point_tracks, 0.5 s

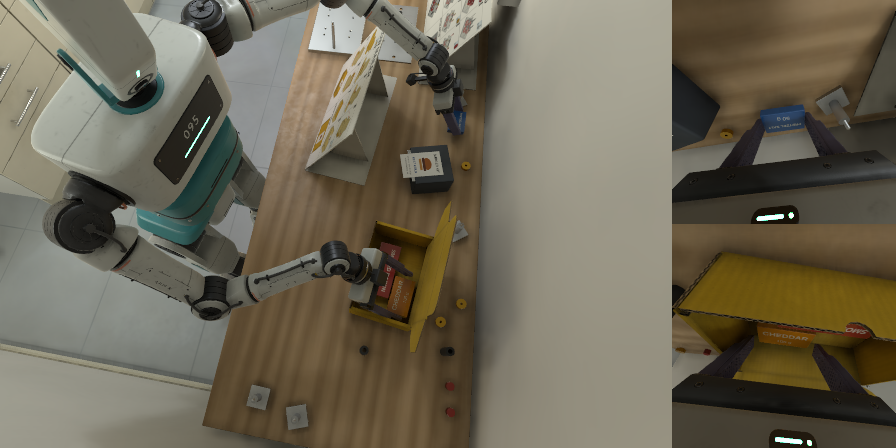R 172 187 981, 67 43 60, 30 -90 31, 109. L 376 -322 1155, 49 38 79, 20 -93 32, 74. Base. Camera 1815, -4 -34 -94
0: (372.5, 278.2, 0.909)
1: (394.1, 317.9, 0.961)
2: (406.4, 270.8, 1.001)
10: (446.4, 93.9, 1.061)
11: (457.7, 106.4, 1.170)
12: (454.8, 131.9, 1.140)
base: (0.000, 0.000, 0.000)

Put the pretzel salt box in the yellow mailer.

0: (363.0, 276.8, 0.810)
1: (386.0, 318.7, 0.871)
2: (399.3, 266.2, 0.906)
10: (443.6, 90.4, 0.942)
11: (456.6, 106.6, 1.050)
12: (453.0, 132.4, 1.022)
